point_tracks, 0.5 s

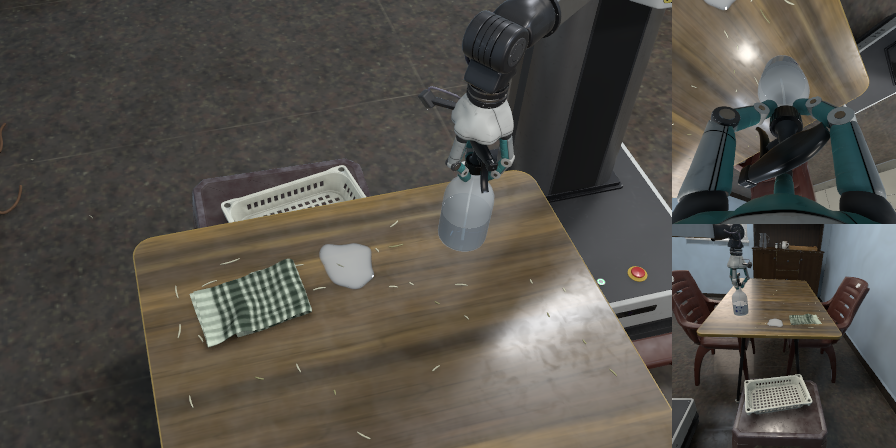R 221 -88 1426, -1 67 74, 81 -43 40, 22, tips 0 -17 146, 17 10 146, -17 10 146. Camera 1935, 1 -68 -73
0: (482.8, 110.6, 1.337)
1: (463.4, 173.6, 1.417)
2: (482.9, 162.9, 1.434)
3: (0.000, -0.017, 0.146)
4: (0.017, 0.010, 0.146)
5: (-0.017, 0.010, 0.146)

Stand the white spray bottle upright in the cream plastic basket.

0: (426.8, 85.9, 1.375)
1: (414.1, 146.3, 1.459)
2: (428.0, 140.9, 1.468)
3: (0.000, 0.005, 0.134)
4: (-0.011, -0.007, 0.127)
5: (0.011, -0.007, 0.127)
